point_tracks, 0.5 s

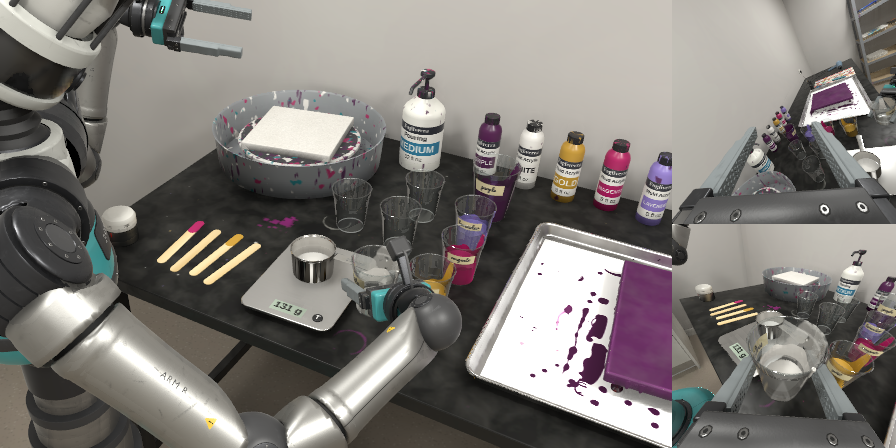R 53 87 1068, -29 -14 95, 95 -14 27, 64. L -160 -318 1163, 99 16 5, -11 84 -54, 80. Camera 783, 2 -83 -56
0: (398.9, 299.4, 0.954)
1: (343.4, 284.8, 1.057)
2: (395.3, 275.9, 1.079)
10: (166.8, 19.2, 1.158)
11: (233.2, 52.8, 1.136)
12: (244.3, 11.2, 1.190)

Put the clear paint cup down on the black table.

0: (409.6, 354.7, 0.968)
1: (366.3, 329.8, 1.081)
2: (418.4, 326.6, 1.090)
10: (167.0, 19.2, 1.158)
11: (233.4, 52.9, 1.137)
12: (244.4, 11.2, 1.190)
